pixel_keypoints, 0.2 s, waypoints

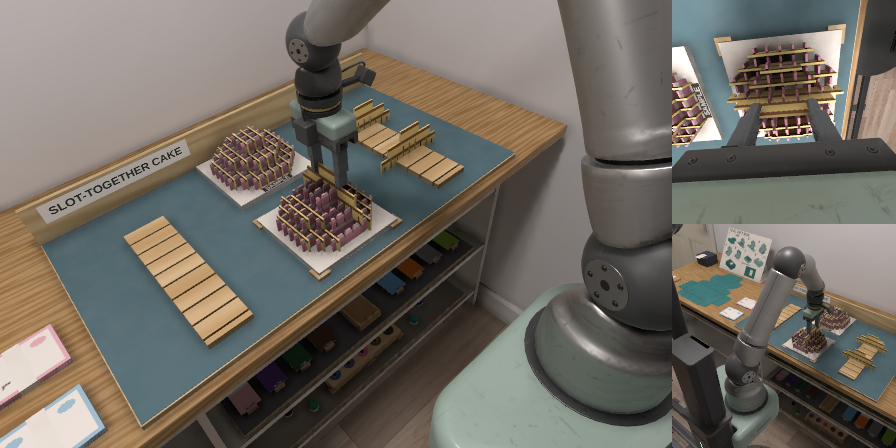R -12 -90 788, 8 72 69, 65 48 -59, 53. Base. Camera 600, -8 -72 -69

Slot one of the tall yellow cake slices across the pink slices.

R486339515481419511505444516
